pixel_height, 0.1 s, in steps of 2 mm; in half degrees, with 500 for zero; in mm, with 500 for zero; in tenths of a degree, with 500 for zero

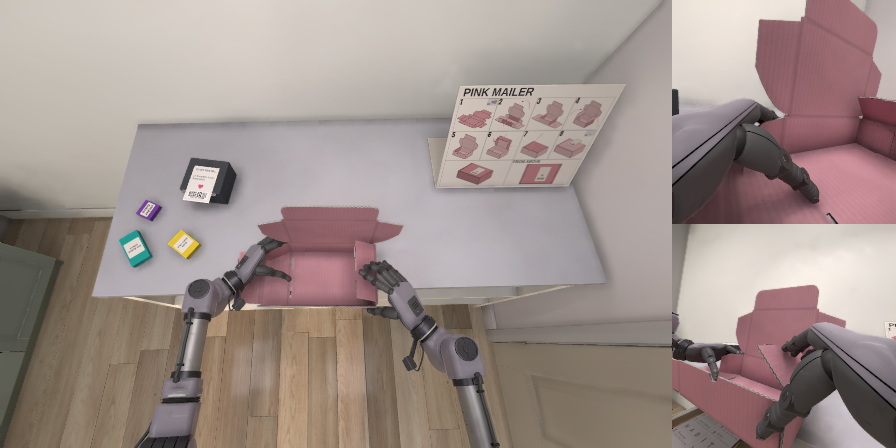R 81 741 110, -72 58 38, -14 -65 74, 96, tips 15 -13 123, 26 103 125, 5 106 125, -16 106 122, -40 102 103. L -137 798 206, 81 56 16, -10 40 -91, 92, tips 27 7 124, 25 -98 126, 5 -104 125, -16 -103 122, -39 -100 104. Base. Camera 1605, 0 93 36, 100 0 0

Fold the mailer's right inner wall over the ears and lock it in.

R365288426499489483500t500502501i501505498m500500500r500500500l500500500 L287260398504501502504t477505497i500502500m500500500r500500500l500500500
